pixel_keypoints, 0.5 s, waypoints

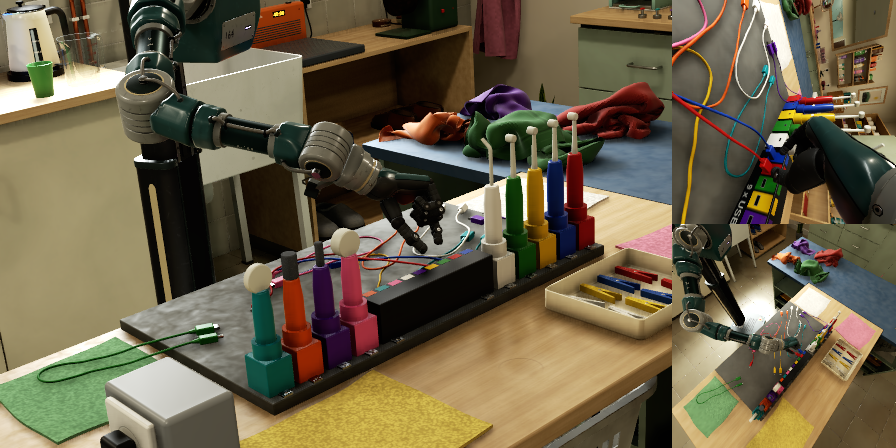R 149 27 1689, 49 86 -11, 72 -34 61, 10, tips 15 29 125, 15 64 125, 6 42 71, -10 41 63, -22 40 57. Base. Camera 710, -8 -94 -34

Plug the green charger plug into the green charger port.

R554428500586527501596520500t500500500i501500500m500501503r500499503l501499501 B488474501
